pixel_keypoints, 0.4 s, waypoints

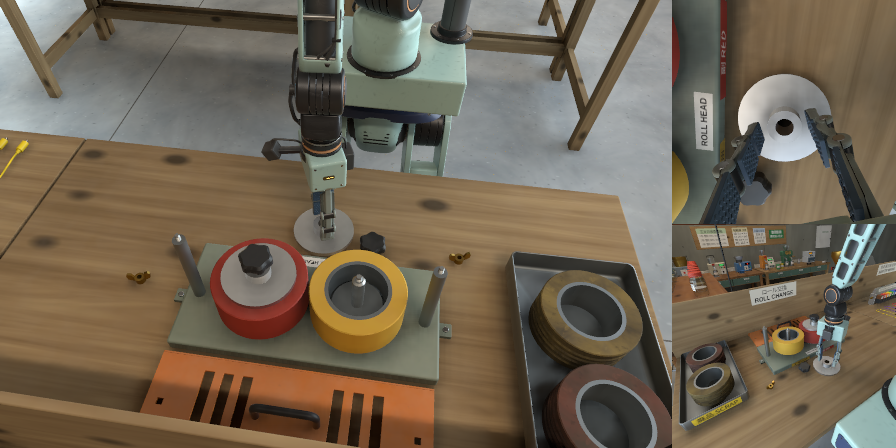R -24 -12 895, -1 63 77, -24 -75 61, 53. Base. Camera 729, 1 -63 -77

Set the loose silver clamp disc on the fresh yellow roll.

R485424507491514506482471506 B500500500
